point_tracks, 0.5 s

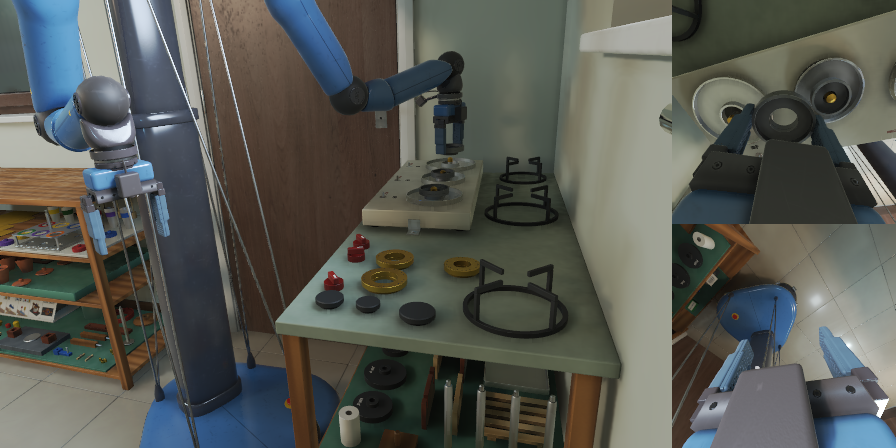R -342 22 799, 7 94 32, -73 27 -63, 94. L 326 -220 1361, 7 95 32, -70 27 -67, 79. Base. Camera 384, -7 -94 -32
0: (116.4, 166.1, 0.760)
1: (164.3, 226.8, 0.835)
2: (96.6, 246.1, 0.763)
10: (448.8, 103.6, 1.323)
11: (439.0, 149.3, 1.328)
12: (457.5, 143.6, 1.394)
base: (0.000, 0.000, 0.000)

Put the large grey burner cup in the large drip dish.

0: (116.3, 166.2, 0.760)
1: (164.2, 226.8, 0.834)
2: (96.5, 246.2, 0.763)
10: (455.7, 101.8, 1.395)
11: (448.1, 145.1, 1.403)
12: (462.3, 140.0, 1.465)
